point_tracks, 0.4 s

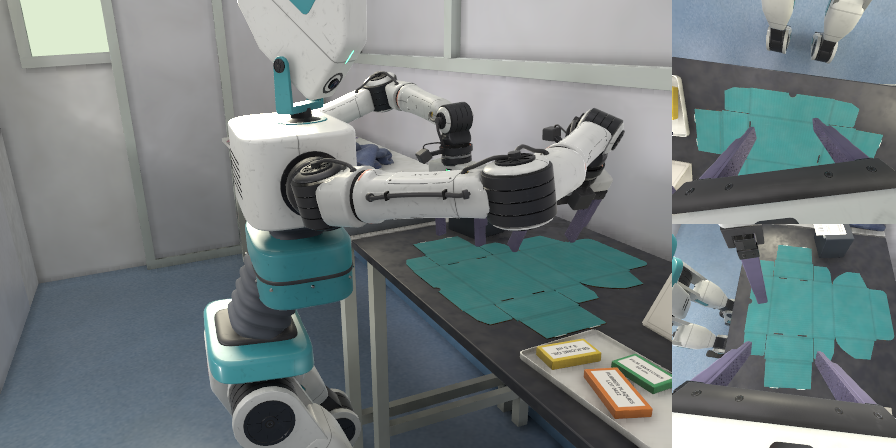R 405 29 1102, -8 70 71, 96 -13 24, 118. L 276 24 1257, 11 95 30, -58 -19 79, 105. Base. Camera 575, -5 -94 -32
0: (565.4, 192.8, 1.016)
1: (511.1, 243.0, 1.085)
2: (572.6, 233.0, 1.118)
10: (456.5, 181.4, 1.220)
11: (438.7, 228.1, 1.306)
12: (480.9, 239.5, 1.207)
base: (0.000, 0.000, 0.000)

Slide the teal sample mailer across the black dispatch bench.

0: (559.5, 196.9, 1.058)
1: (507.7, 245.2, 1.126)
2: (566.7, 235.0, 1.161)
10: (441.6, 186.3, 1.223)
11: (423.5, 235.6, 1.296)
12: (471.0, 240.5, 1.223)
